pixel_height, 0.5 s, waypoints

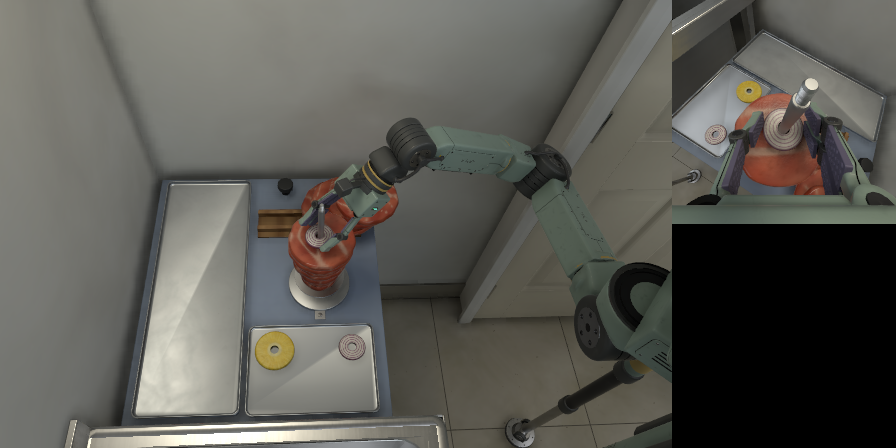R 6 860 540, -62 73 -28, -53 -13 84, 52. Base. Camera 1089, 4 84 54, 100 -4 0

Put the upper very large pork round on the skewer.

R320232223500500499514 B500500500
